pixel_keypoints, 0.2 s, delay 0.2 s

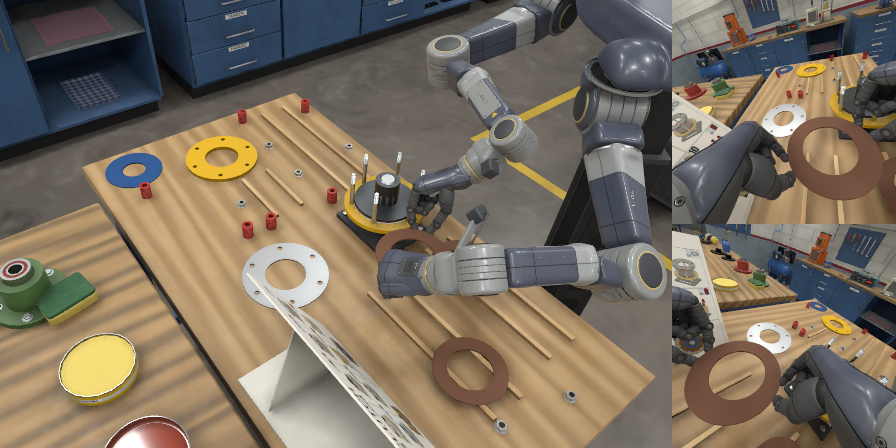R 170 6 1087, -19 90 40, -94 -28 19, 6, tips 14 32 124, 15 62 126, 6 44 74, -9 40 66, -19 34 61. L 118 103 984, 7 42 90, 92 31 -22, 6, tips 14 -32 124, 15 -62 125, 6 -44 74, -10 -40 66, -19 -34 60. Base. Camera 896, 4 -72 -70

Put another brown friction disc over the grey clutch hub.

R592347493583439492574436490t501500500i501500500m500500500r499500500l500500500 L573467489574514493562510490t501500500i500500500m500500500r500500500l500500500 B500500500
